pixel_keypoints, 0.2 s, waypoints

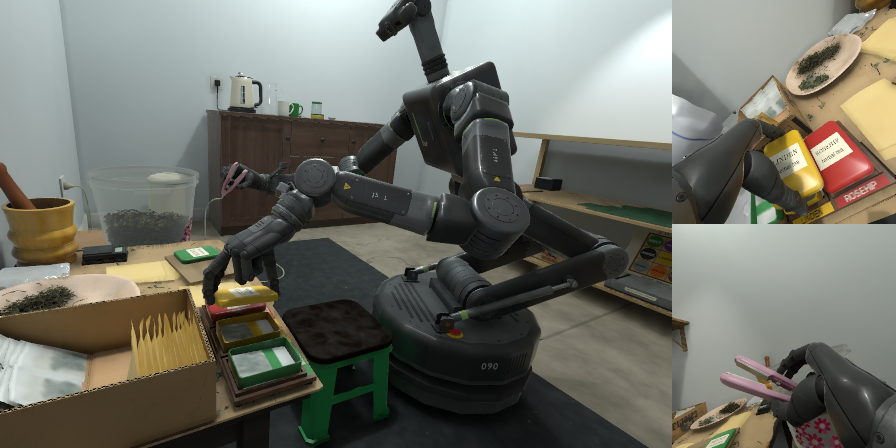R -344 -144 1190, -20 44 -88, -74 -66 -16, 35, tips 12 21 124, 24 71 125, 7 70 125, -10 41 61, -22 40 56. L -155 116 609, -12 98 16, 85 2 52, 96, tips 15 9 124, 24 -104 125, 6 -103 126, -10 -43 56, -22 -42 51. Base. Camera 379, 8 -96 -28

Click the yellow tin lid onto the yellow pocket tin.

R411417500401440499392428501t501505499i499498500m500499500r500500500l500500500 L419507472441608468381617478t501484503i499507502m500507500r500500500l500500500 B500500500
